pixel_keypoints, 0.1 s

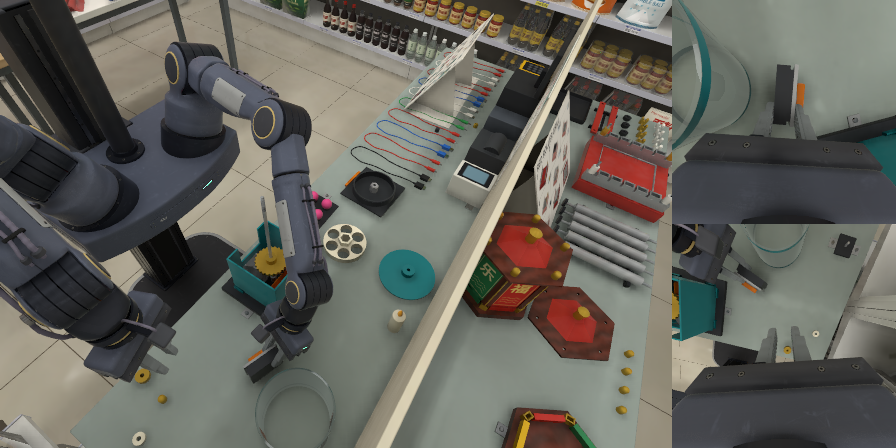R -276 216 583, 13 64 76, -23 77 -60, 20. L -138 283 791, -40 74 55, -61 -66 44, 28. Base. Camera 865, 7 -60 -80

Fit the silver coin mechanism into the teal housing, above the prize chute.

R285652500 L454634462432679458438690473
